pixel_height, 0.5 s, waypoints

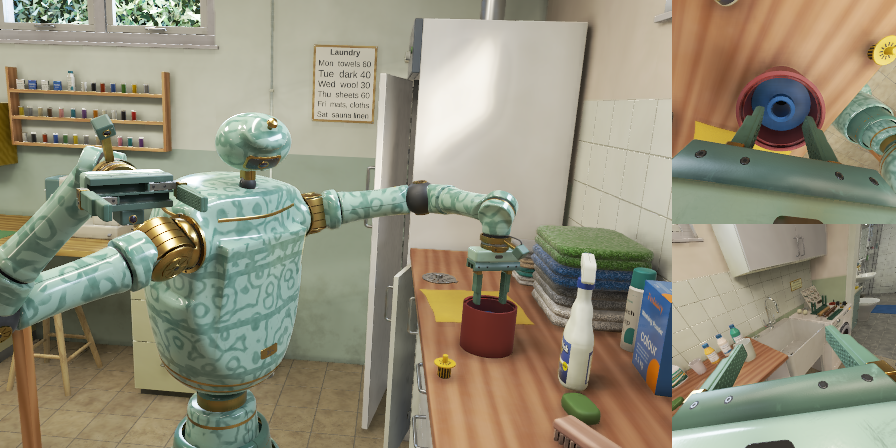R -219 134 673, 64 7 -77, -77 -1 -64, 110. L 376 434 1223, 0 100 -2, -98 -1 -19, 54. Base. Camera 558, 1 22 98, 100 -4 0

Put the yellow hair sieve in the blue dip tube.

R155206423 L470296148468499494485 B500500500
